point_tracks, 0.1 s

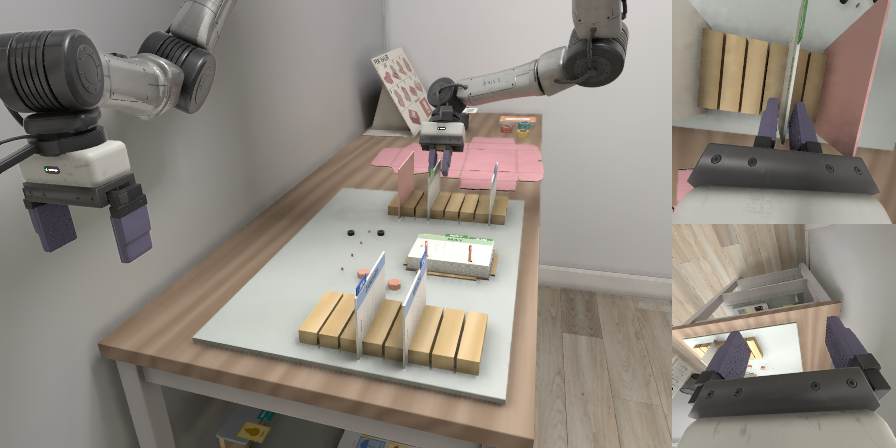R -256 17 544, 6 91 40, -94 -9 34, 94. L 233 -125 1161, -15 97 -16, -94 -9 34, 18. Base. Camera 1224, -6 -91 -40
0: (64.3, 127.4, 0.496)
1: (137.8, 244.6, 0.525)
2: (54.2, 233.8, 0.563)
10: (443.8, 118.1, 1.181)
11: (429.3, 167.4, 1.168)
12: (445.9, 168.3, 1.155)
base: (0.000, 0.000, 0.000)

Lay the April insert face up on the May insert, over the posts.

0: (64.3, 127.3, 0.496)
1: (137.8, 244.5, 0.525)
2: (54.2, 233.8, 0.563)
10: (443.7, 118.0, 1.181)
11: (433.2, 167.5, 1.165)
12: (442.0, 168.0, 1.158)
